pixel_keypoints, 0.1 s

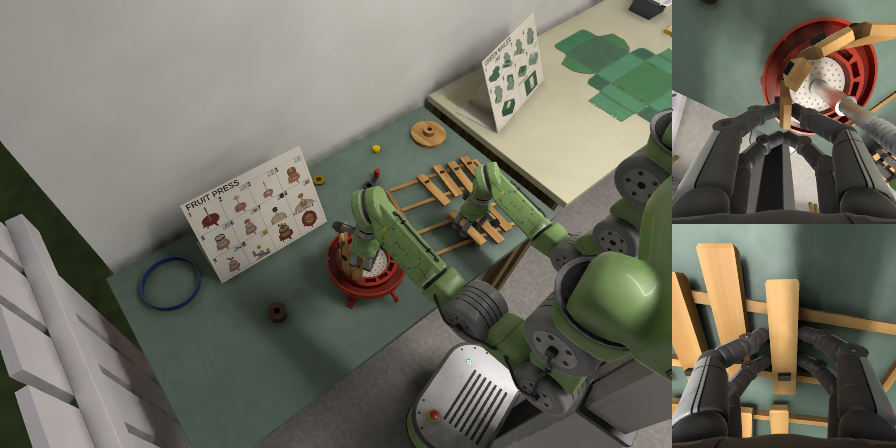R 433 10 1487, 1 56 83, -83 47 -30, 32, tips 18 -24 147, 18 24 147, -18 24 147, -18 -24 147. L 77 97 1205, 1 54 84, 40 -77 49, 7, tips 19 12 146, 18 -11 145, -18 -5 145, -18 6 145. Base. Camera 1220, 0 -56 -83

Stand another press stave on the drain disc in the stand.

R639471500634499498626506502t500505500i500495500m500495500r500505500 L530520506531547507525563504t500501500i500499500m500499500r500501500 B500500500
